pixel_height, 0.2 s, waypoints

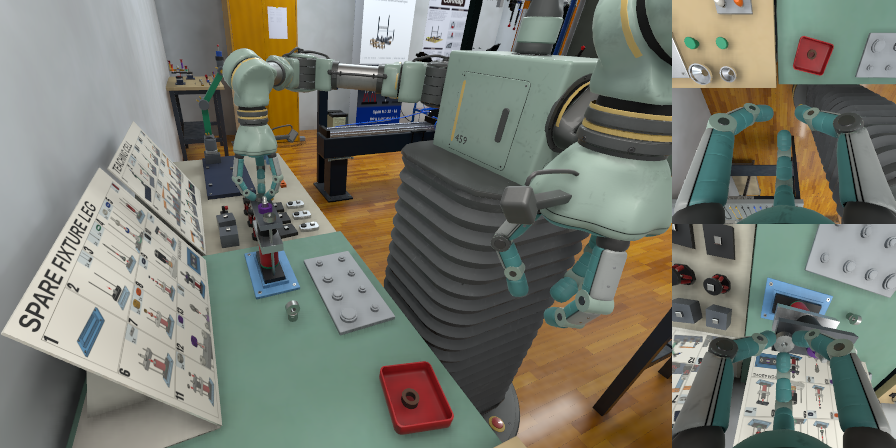R -157 314 654, 3 100 -7, 12 -8 -99, 22, tips 0 -19 146, 16 10 147, -17 9 147. L 217 214 236, 0 100 0, -79 0 61, 29, tips 0 23 146, 20 -11 146, -20 -11 146. Base. Camera 505, 2 51 86, 100 -4 0

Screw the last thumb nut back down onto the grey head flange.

R259188199498433505501t500500499i501500499m500500499 L546294290500500500499t500499500i500500500m500500500 B500500500
